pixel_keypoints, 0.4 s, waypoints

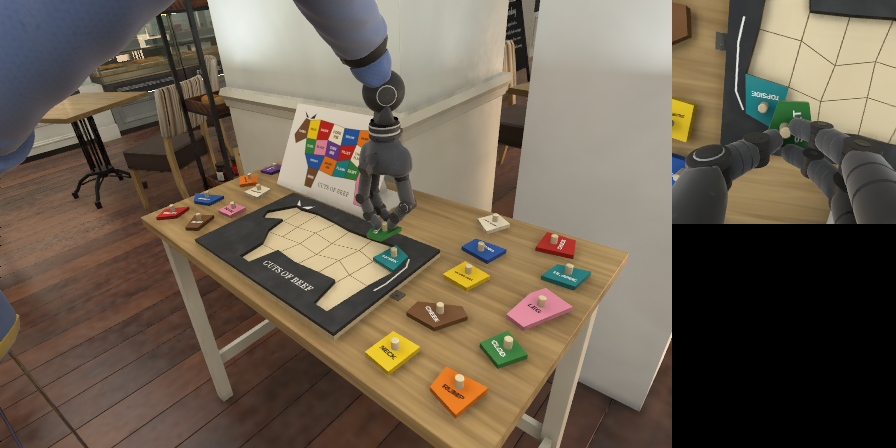R 108 -12 883, 9 86 50, -77 -26 59, 2, tips 0 -13 177, 15 14 179, -15 9 177. Base. Camera 529, -10 -86 -49

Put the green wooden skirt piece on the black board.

R524420481530501487524501475t500504498i500494498m500500500 B500500500
